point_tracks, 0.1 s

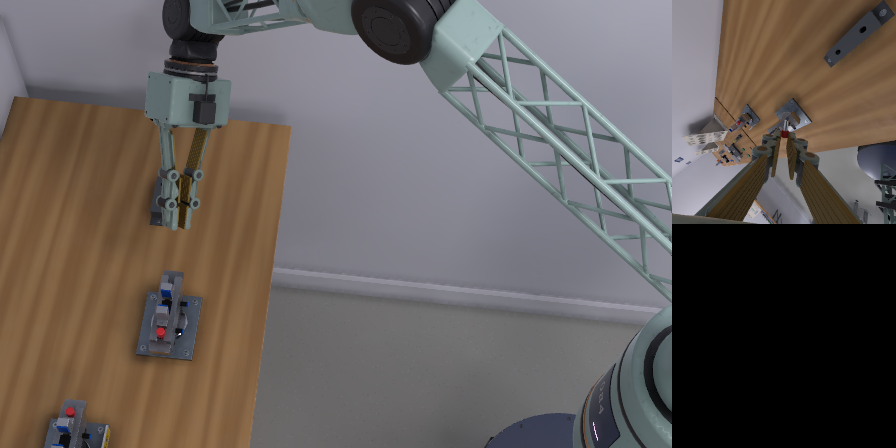R -274 -15 1685, -13 97 22, 74 -6 68, 12. Base. Camera 1645, 6 -49 -87
0: (182.7, 145.5, 1.659)
1: (168.2, 214.5, 1.675)
2: (183.9, 213.6, 1.696)
base: (0.000, 0.000, 0.000)

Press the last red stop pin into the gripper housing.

0: (183.9, 148.4, 1.661)
1: (168.6, 217.7, 1.662)
2: (179.4, 218.8, 1.673)
